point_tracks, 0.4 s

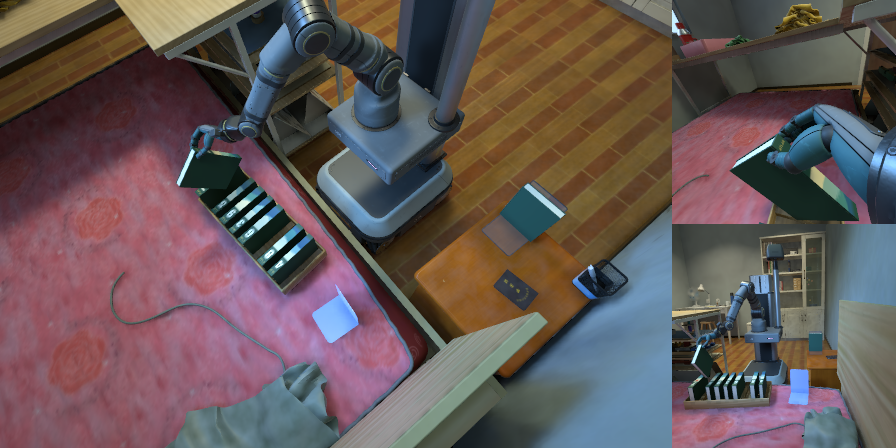R -409 -213 977, -61 70 36, -61 -71 34, 16, tips 13 24 104, 18 53 105, 4 54 106. Base. Camera 1135, -8 -39 -92
0: (215.2, 117.0, 0.934)
1: (198.5, 154.4, 0.971)
2: (192.7, 146.5, 0.983)
3: (0.013, 0.024, 0.104)
4: (0.018, 0.053, 0.105)
5: (0.004, 0.054, 0.106)
base: (0.000, 0.000, 0.000)

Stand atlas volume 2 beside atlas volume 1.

0: (221.6, 120.6, 0.907)
1: (204.2, 158.5, 0.945)
2: (200.2, 153.9, 0.952)
3: (0.017, 0.050, 0.093)
4: (0.017, 0.037, 0.099)
5: (0.004, 0.043, 0.102)
